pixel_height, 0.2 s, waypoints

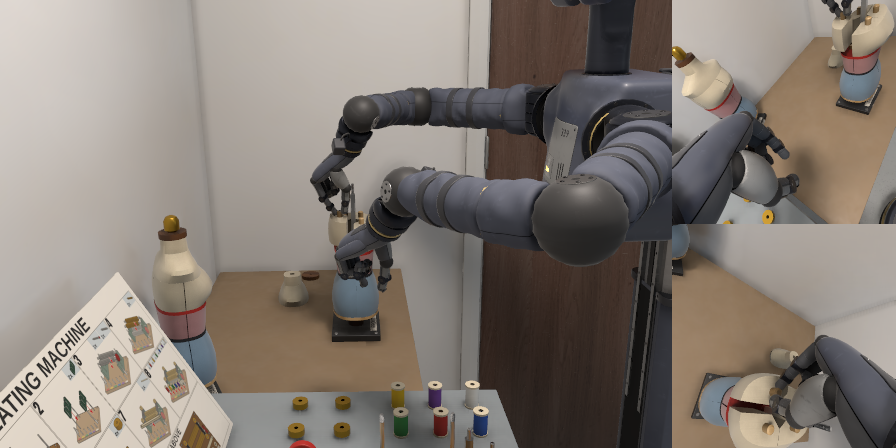R -9 377 1351, 24 96 13, -90 17 40, 2, tips 15 33 124, 16 55 126, 6 45 63, -10 43 56, -22 42 51. L 48 418 1030, 15 97 21, 81 0 -59, 10, tips 14 -29 124, 15 -66 126, 6 -44 74, -10 -40 66, -21 -39 60. Base. Camera 680, -1 29 96, 100 3 0

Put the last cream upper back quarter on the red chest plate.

R340209300500500500498t500504499i501496499m500500503r500499502l501499502 L372281262500500500499t500500500i500500500m500500500r500500500l499500499 B500500500
